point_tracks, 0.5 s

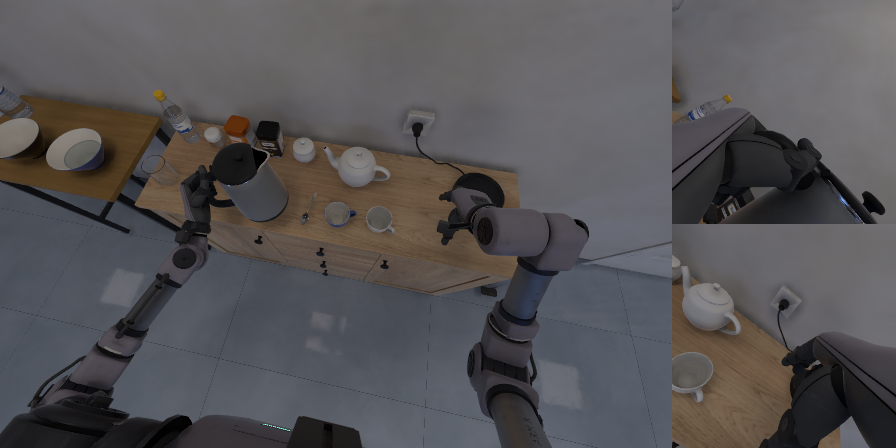R 271 -14 593, 0 37 93, 20 -91 36, 96, tips 15 -12 123, 26 105 124, 5 106 125, -16 106 122, -40 102 103. L -303 -132 613, 69 -72 8, 73 68 -11, 0, tips 54 -55 104, 21 -40 68, 5 -39 63, -11 -36 58, -27 -35 54. Base. Camera 801, 0 -37 -93
0: (470.6, 193.9, 0.481)
1: (444.3, 239.3, 0.572)
2: (445.8, 196.8, 0.614)
3: (0.015, -0.012, 0.123)
4: (0.026, 0.105, 0.124)
5: (0.005, 0.106, 0.125)
6: (-0.016, 0.106, 0.122)
7: (-0.040, 0.102, 0.103)
10: (181.2, 204.9, 0.603)
11: (218.6, 173.8, 0.612)
12: (213.3, 168.6, 0.614)
13: (0.054, -0.055, 0.104)
14: (0.021, -0.040, 0.068)
15: (0.005, -0.039, 0.063)
16: (-0.011, -0.036, 0.058)
17: (-0.027, -0.035, 0.054)
base: (0.000, 0.000, 0.000)

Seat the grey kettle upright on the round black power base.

0: (470.3, 193.5, 0.481)
1: (444.0, 238.9, 0.572)
2: (445.6, 196.4, 0.614)
10: (185.8, 210.5, 0.589)
11: (223.6, 178.2, 0.595)
12: (218.2, 172.9, 0.597)
13: (0.029, -0.077, 0.091)
14: (0.022, -0.045, 0.054)
15: (0.005, -0.047, 0.062)
16: (-0.012, -0.044, 0.059)
17: (-0.028, -0.041, 0.048)
